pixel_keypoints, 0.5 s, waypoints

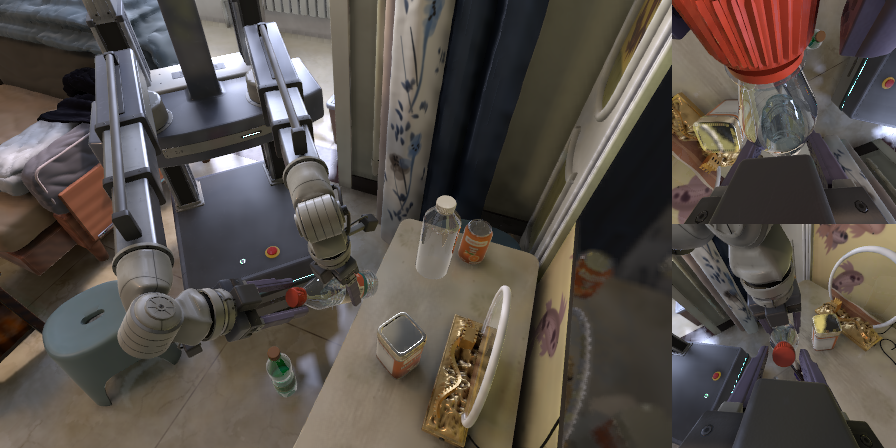R -73 124 655, 64 1 77, 49 77 -41, 45. L 18 129 767, 18 57 80, -64 -55 54, 53. Camera 809, -4 -67 -74

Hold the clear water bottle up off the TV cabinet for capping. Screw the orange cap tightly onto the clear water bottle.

R397624501449586499464630503 L497550500497579498519612502
